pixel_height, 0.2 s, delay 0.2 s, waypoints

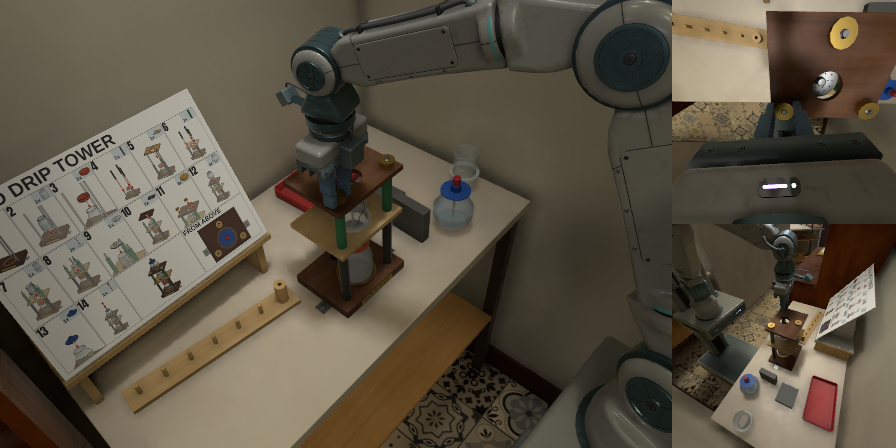R -37 558 628, 0 100 0, 61 0 79, 25. Camera 844, -5 70 71, 100 7 0

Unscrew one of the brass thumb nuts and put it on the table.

R336193285500484499475
